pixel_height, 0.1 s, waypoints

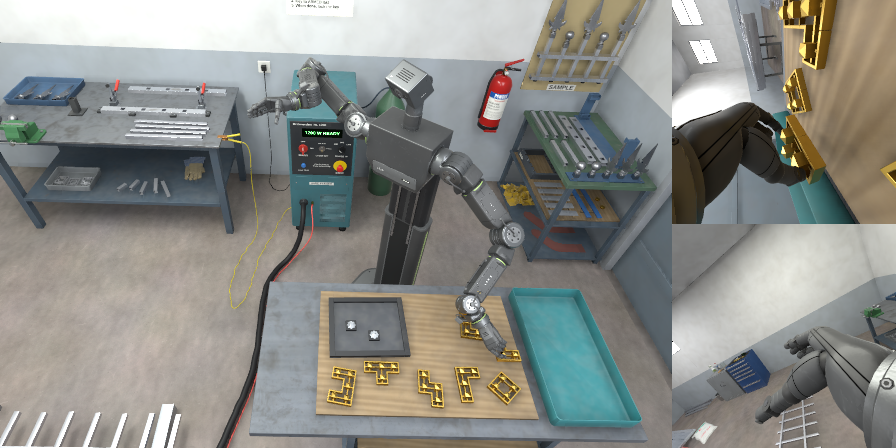R -216 774 1254, -38 24 -89, -92 -14 36, 81, tips 13 -10 103, 18 89 104, 3 90 105, -11 90 102, -24 88 86. L 635 1362 743, 79 61 -2, 2 0 100, 36, tips 13 -6 105, 12 -70 105, 5 -38 52, -9 -35 47, -18 -35 43. Base. Camera 1446, 3 71 70, 100 -4 0

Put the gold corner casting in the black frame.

R262115672500500500500 L480338094500551500485t501476497i502524496m500500500r501501501l500500500 B500500500
